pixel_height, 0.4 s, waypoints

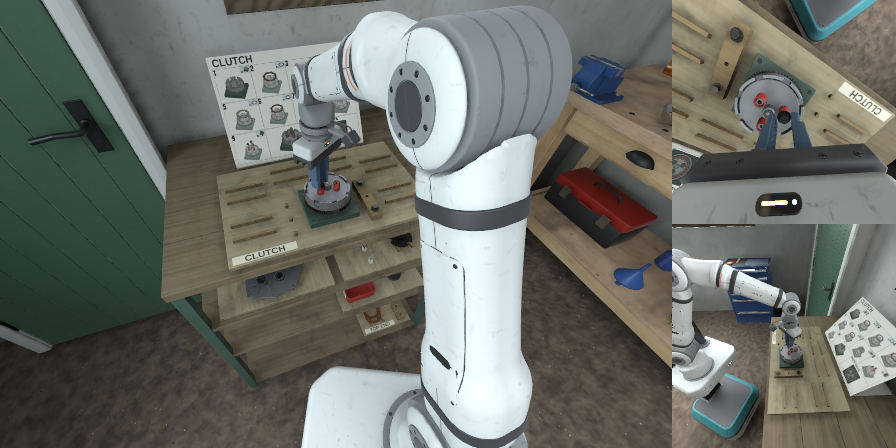R -38 453 531, 0 100 -1, -56 -1 -83, 20. Camera 569, 0 76 66, 100 0 0

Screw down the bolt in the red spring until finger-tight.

R319178118500408500500
